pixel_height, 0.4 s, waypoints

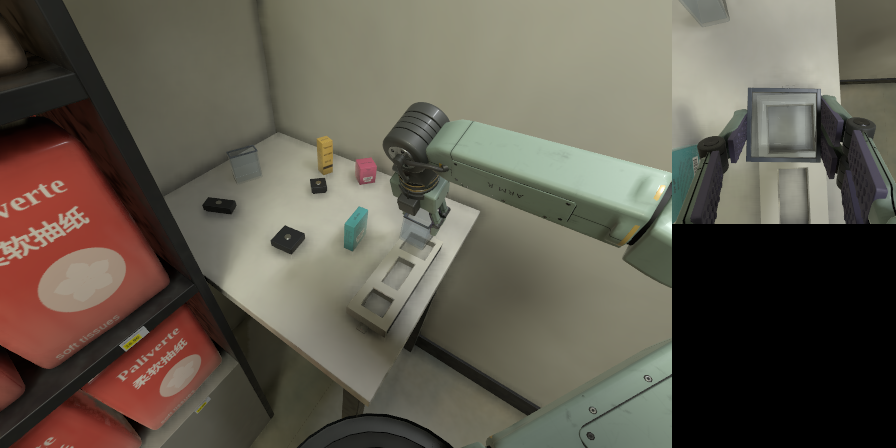R 176 426 456, 28 90 34, 78 0 -62, 57. Base. Head 18 45. Camera 531, 0 70 71, 100 0 0

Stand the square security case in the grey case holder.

R424218106500495500495 B500500500 E500500
